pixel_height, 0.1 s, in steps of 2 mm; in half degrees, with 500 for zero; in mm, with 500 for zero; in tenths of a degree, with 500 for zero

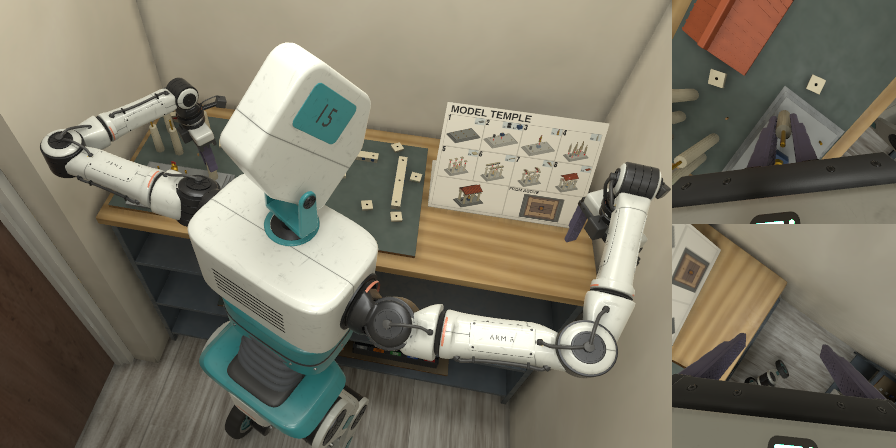R 548 911 606, 9 100 3, 26 0 -97, 128. L -338 1076 1039, 9 99 6, 56 0 -83, 22. Base. Camera 2030, 1 79 61, 100 -2 0

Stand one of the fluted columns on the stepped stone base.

R588261560 L210163476500500500513 B500500500
